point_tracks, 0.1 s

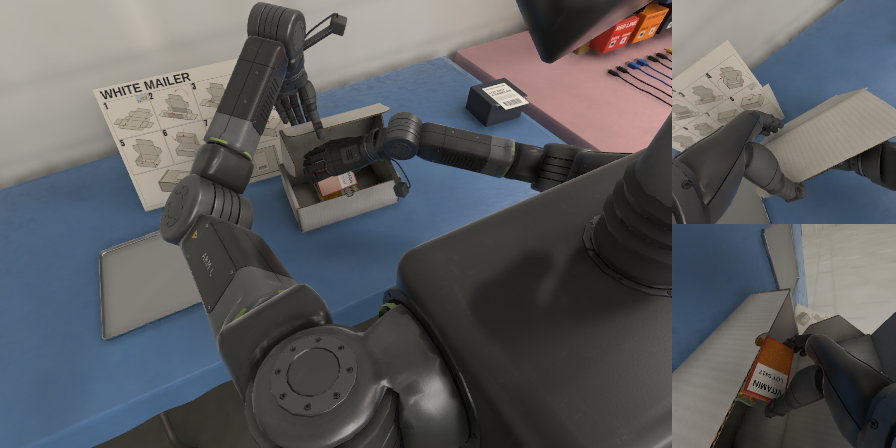R -1 -131 898, -19 0 98, -95 25 -18, 96, tips 13 -1 126, 29 107 123, 4 113 121, -13 114 118, -28 110 98. L -47 -199 760, 31 77 56, 30 47 -83, 96, tips 16 7 123, 21 -105 124, 4 -105 126, -13 -106 121, -28 -103 103. Base. Camera 1454, -6 -63 -77
0: (345.1, 160.8, 0.780)
1: (357.1, 163.5, 0.908)
2: (311.5, 174.2, 0.887)
3: (0.013, -0.001, 0.126)
4: (0.029, 0.107, 0.123)
5: (0.004, 0.113, 0.121)
6: (-0.013, 0.114, 0.118)
7: (-0.028, 0.110, 0.098)
10: (289.9, 67.1, 0.693)
11: (319.6, 133.8, 0.712)
12: (305.2, 119.1, 0.808)
13: (0.016, 0.007, 0.123)
14: (0.021, -0.105, 0.124)
15: (0.004, -0.105, 0.126)
16: (-0.013, -0.106, 0.121)
17: (-0.028, -0.103, 0.103)
base: (0.000, 0.000, 0.000)

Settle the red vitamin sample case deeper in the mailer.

0: (344.5, 159.0, 0.781)
1: (352.9, 160.4, 0.908)
2: (313.1, 169.5, 0.889)
3: (0.013, 0.010, 0.128)
4: (0.028, 0.099, 0.125)
6: (-0.012, 0.113, 0.118)
7: (-0.028, 0.111, 0.098)
10: (289.9, 67.0, 0.693)
11: (319.6, 133.7, 0.712)
12: (305.2, 119.1, 0.808)
14: (0.021, -0.105, 0.125)
16: (-0.012, -0.106, 0.121)
